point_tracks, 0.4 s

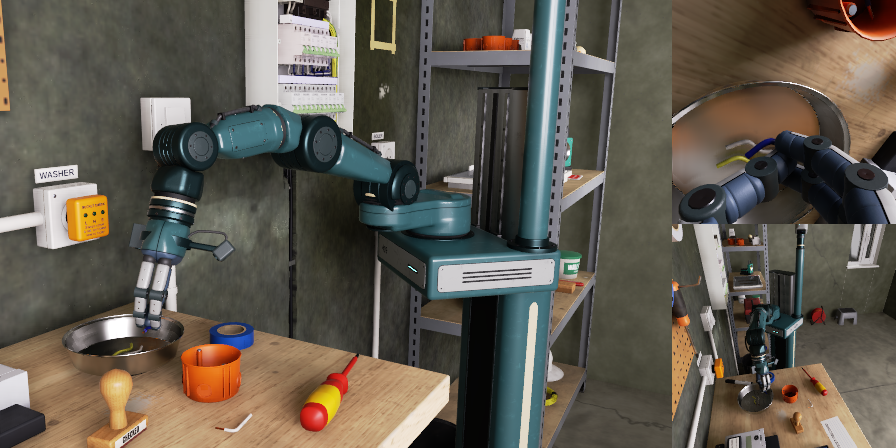R -236 120 838, -17 97 -15, 5 -14 -99, 0, tips 0 0 120, 10 2 121, -10 0 121. Camera 352, 1 -98 -20
0: (167.9, 225.8, 0.856)
1: (150.2, 318.1, 0.848)
2: (146.5, 318.1, 0.828)
3: (0.000, 0.000, 0.120)
4: (0.010, 0.002, 0.121)
5: (-0.010, 0.000, 0.121)

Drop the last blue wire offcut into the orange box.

0: (173.7, 216.3, 0.850)
1: (154.8, 309.2, 0.840)
2: (151.1, 308.7, 0.821)
3: (0.000, 0.015, 0.111)
4: (0.010, -0.010, 0.115)
5: (-0.010, -0.012, 0.114)
